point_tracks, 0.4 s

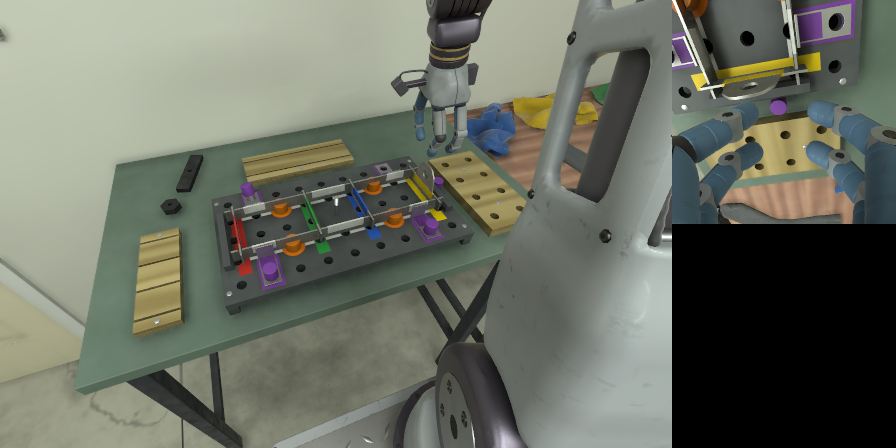R 194 -164 621, 10 64 76, -20 -73 65, 36, tips 18 -26 147, 18 26 146, -18 26 146, -18 -26 147. Camera 461, 0 -68 -73
0: (444.0, 78.1, 0.530)
1: (440.4, 147.4, 0.603)
2: (428.9, 131.1, 0.640)
3: (0.018, -0.026, 0.147)
4: (0.018, 0.026, 0.146)
5: (-0.018, 0.026, 0.146)
6: (-0.018, -0.026, 0.147)

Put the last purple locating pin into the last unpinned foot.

0: (458.5, 108.2, 0.573)
1: (456.7, 168.6, 0.647)
2: (441.6, 153.1, 0.683)
3: (0.018, -0.025, 0.146)
5: (-0.018, 0.026, 0.147)
6: (-0.018, -0.026, 0.146)
